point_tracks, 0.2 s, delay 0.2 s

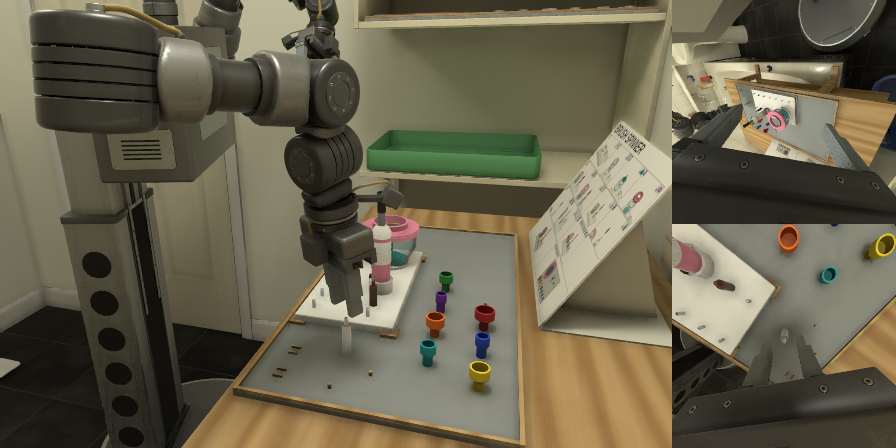R 14 106 710, 14 90 41, 54 28 -80, 33. L -45 -315 1172, -6 96 -28, 54 26 80, 110. Base. Camera 440, -2 -94 -35
0: (332.8, 221.2, 0.661)
1: (334.5, 292.0, 0.731)
2: (355.7, 307.4, 0.689)
10: (318.9, 39.9, 1.206)
11: (331.1, 98.1, 1.224)
12: (298.4, 70.8, 1.121)
base: (0.000, 0.000, 0.000)

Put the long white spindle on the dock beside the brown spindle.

0: (332.6, 227.6, 0.664)
1: (334.4, 297.6, 0.734)
2: (355.5, 313.2, 0.692)
